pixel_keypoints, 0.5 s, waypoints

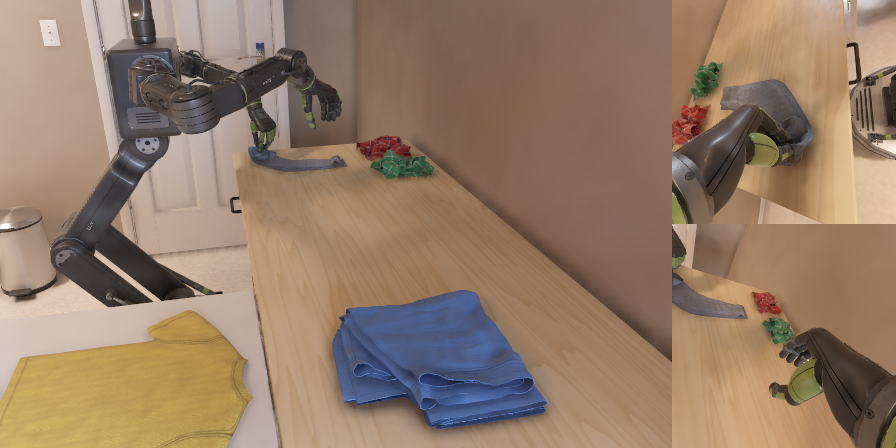R -46 -285 1587, 11 84 54, 53 -51 68, 43, tips 15 18 124, 21 76 125, 4 76 125, -12 76 122, -28 78 109. L -276 -277 2081, -11 86 50, -70 -43 57, 0, tips 16 -39 125, 21 -53 126, 2 -49 125, -12 -47 121, -28 -49 109. Base. Camera 1423, -2 -91 -41

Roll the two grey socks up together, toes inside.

R477281500t500500500i500501500m500501500r500500500l500500500 L433335483425377489429381489t504461479i498524489m502509495l500500500 B500500500
